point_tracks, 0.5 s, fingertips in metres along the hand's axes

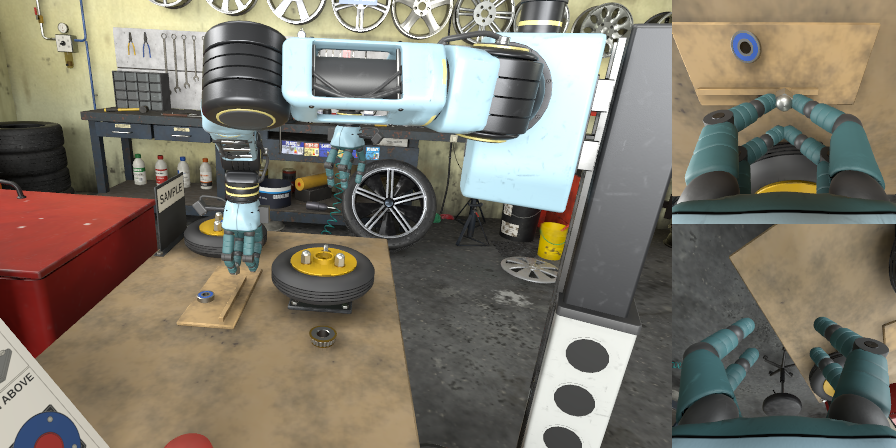R 23 -109 1072, -5 94 33, -49 26 -83, 58, tips 18 -37 131, 19 37 131, -19 37 131, -19 -37 131. L -177 79 832, -5 94 34, 6 -34 94, 11, tips 18 13 129, 19 -14 130, -19 -5 127, -19 5 127. Base. Camera 426, 5 -94 -34
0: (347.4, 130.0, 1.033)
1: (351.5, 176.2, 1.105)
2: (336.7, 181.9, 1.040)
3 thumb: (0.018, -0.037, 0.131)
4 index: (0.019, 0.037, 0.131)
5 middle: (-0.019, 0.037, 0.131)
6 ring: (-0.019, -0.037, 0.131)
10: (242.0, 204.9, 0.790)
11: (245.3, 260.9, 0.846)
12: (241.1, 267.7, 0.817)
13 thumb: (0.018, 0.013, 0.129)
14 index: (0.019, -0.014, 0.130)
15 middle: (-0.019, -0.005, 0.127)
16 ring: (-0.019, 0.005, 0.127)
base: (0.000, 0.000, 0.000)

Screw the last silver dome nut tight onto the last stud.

0: (347.4, 130.0, 1.033)
1: (351.6, 176.2, 1.105)
2: (336.7, 181.9, 1.040)
3 thumb: (0.019, -0.038, 0.131)
4 index: (0.019, 0.038, 0.131)
5 middle: (-0.019, 0.038, 0.131)
6 ring: (-0.019, -0.038, 0.131)
10: (300.9, 172.6, 0.816)
11: (295.2, 230.7, 0.861)
12: (303.3, 233.0, 0.852)
13 thumb: (0.018, -0.006, 0.120)
14 index: (0.019, 0.015, 0.113)
15 middle: (-0.019, 0.015, 0.115)
16 ring: (-0.019, -0.015, 0.114)
